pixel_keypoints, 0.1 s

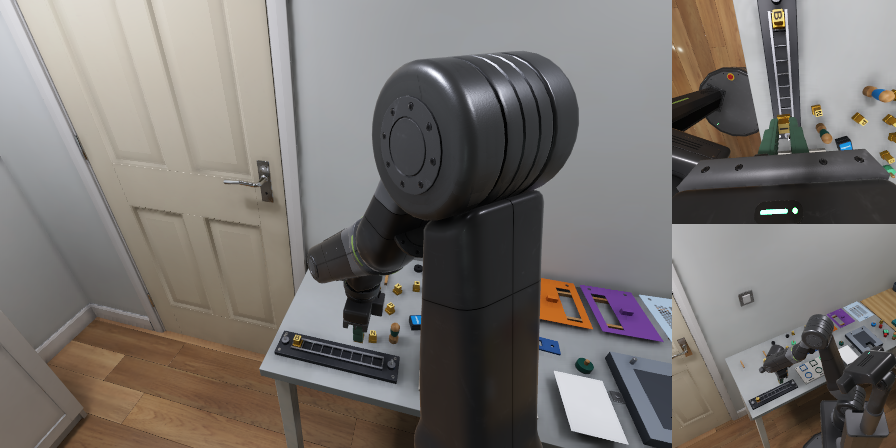R 50 230 707, 1 82 57, 26 -55 80, 14. Base. Camera 1506, 0 -82 -57

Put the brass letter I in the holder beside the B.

R492593532492656537494646521 B500500500
